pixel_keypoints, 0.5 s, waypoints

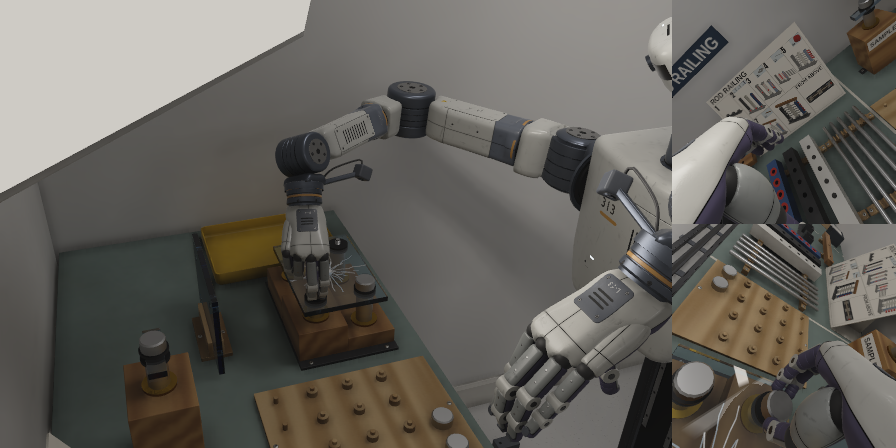R -35 104 1151, -2 86 51, 9 51 -86, 26, tips 16 25 124, 24 66 126, 6 67 125, -10 43 56, -22 42 51. L 208 162 636, -1 87 50, 96 -14 26, 96, tips 15 12 123, 21 -106 124, 4 -106 125, -13 -107 122, -28 -104 102. Base. Camera 1596, 0 -87 -50

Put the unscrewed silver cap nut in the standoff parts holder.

R478499500470587486487593514t499516496i498490497m500493498r500499499l500500500 L741601500769737500662775500 B500500500
